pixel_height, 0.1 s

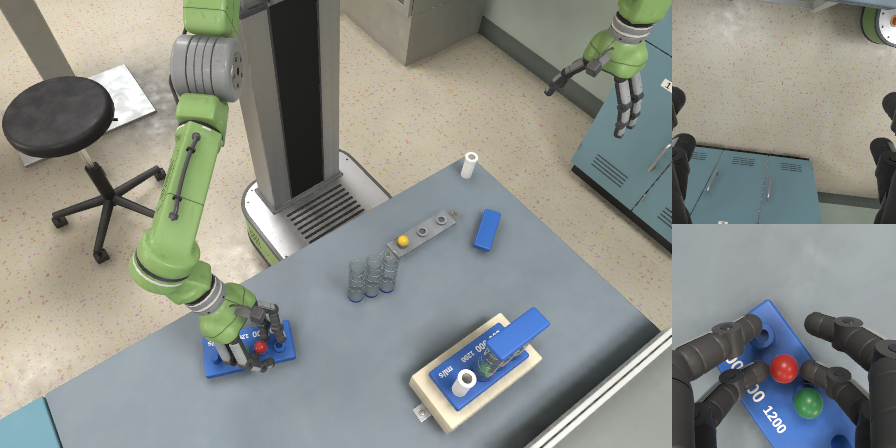R -119 820 299, 46 87 -18, -37 1 -93, 27, tips 18 -22 147, 18 22 147, -18 19 145, -18 -19 146. L 469 660 704, 0 100 -4, -64 3 76, 126, tips 18 74 147, 18 -74 147, -18 -74 147, -18 74 147. Camera 867, 0 83 56, 100 0 0

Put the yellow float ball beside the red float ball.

R265346051500500500501t500500500i500500500m500501500r500498500 L589104206500500500500
